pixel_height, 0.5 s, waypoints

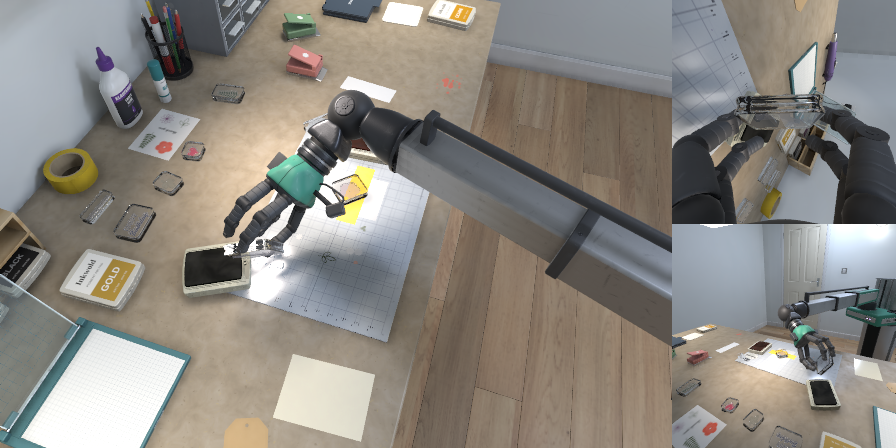R -133 621 409, -64 50 -58, -27 -86 -44, 72, tips 18 -47 147, 18 41 147, -18 33 146, -18 -32 146. Camera 714, 0 82 58, 100 0 0

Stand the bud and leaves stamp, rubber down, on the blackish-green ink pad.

R229239091556492536485t500507500i500490499m500498500r500502500
